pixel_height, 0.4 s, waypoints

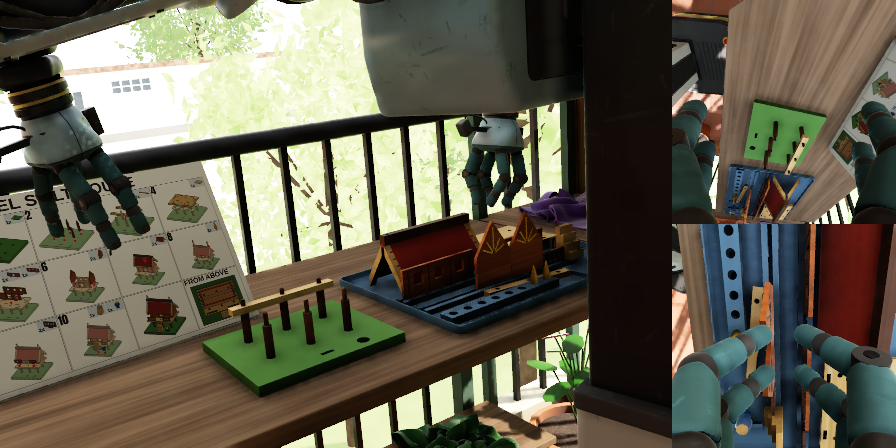R 244 239 1100, -18 98 -11, -53 0 85, 16, tips 18 -16 131, 19 16 131, -19 16 131, -19 -16 131. L -288 140 718, 14 98 16, -73 0 68, 112, tips 19 66 131, 19 -66 131, -19 -66 131, -19 66 131. Base. Camera 398, -2 23 97, 99 11 0

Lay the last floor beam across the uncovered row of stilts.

R541202132497500504501t500500500i500500500m500500500r500500500 L095224258500500500499i500500500m500500500r500501500 B500500500
